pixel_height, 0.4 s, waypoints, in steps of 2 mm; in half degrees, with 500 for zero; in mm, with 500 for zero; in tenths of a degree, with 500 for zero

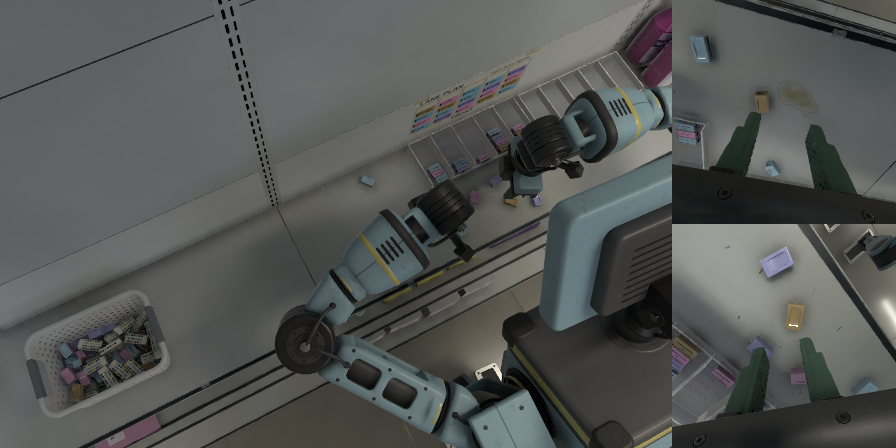R 377 1077 470, -1 100 3, -2 3 -100, 31. L 169 1040 361, -8 98 17, -89 1 -46, 44. Base. Camera 2136, 1 94 34, 100 -1 0

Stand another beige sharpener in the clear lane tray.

R516191528497543500500 L415228548 B500500500
